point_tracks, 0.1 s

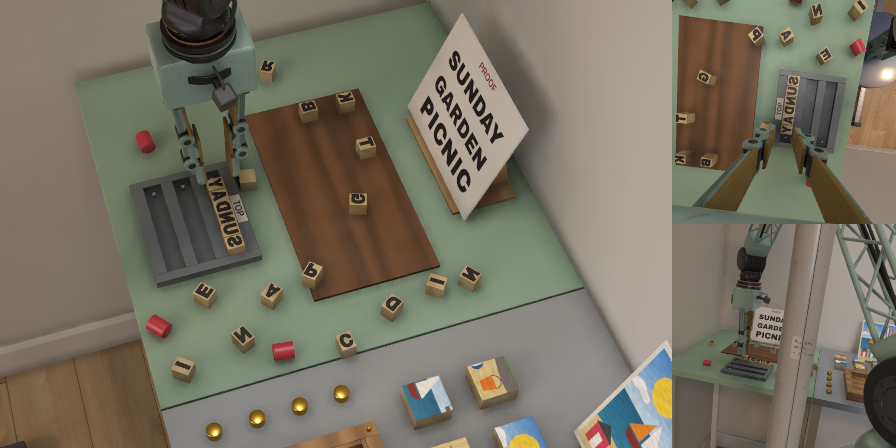R -165 -87 1534, -1 58 81, -95 25 -18, 34. Camera 1274, 1 -58 -81
0: (207.1, 101.0, 1.437)
1: (233.7, 155.1, 1.539)
2: (195.5, 164.3, 1.529)

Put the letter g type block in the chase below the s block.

0: (241.7, 104.4, 1.435)
1: (265.7, 159.8, 1.537)
2: (227.0, 166.8, 1.529)
